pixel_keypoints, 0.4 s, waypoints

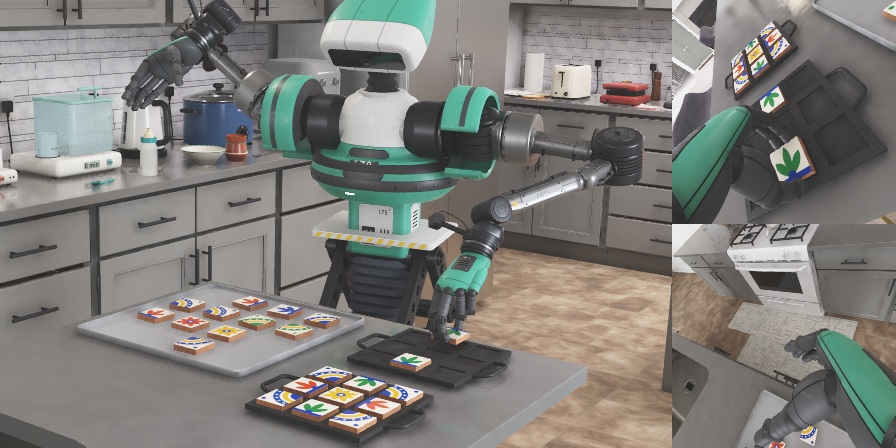R -350 -258 2117, -11 75 -65, -89 21 39, 96, tips 15 -12 123, 21 106 124, 4 106 125, -13 107 122, -28 104 102. L 200 185 1942, -3 98 21, 57 -15 81, 46, tips 16 -16 124, 24 -76 125, 6 -77 125, -10 -42 56, -22 -42 50. Base. Camera 632, 3 -98 -21

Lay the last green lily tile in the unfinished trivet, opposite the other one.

R331237500 L614564501618659497604669503t501488498i499506500m500505499r500501501l500500500 B500500500
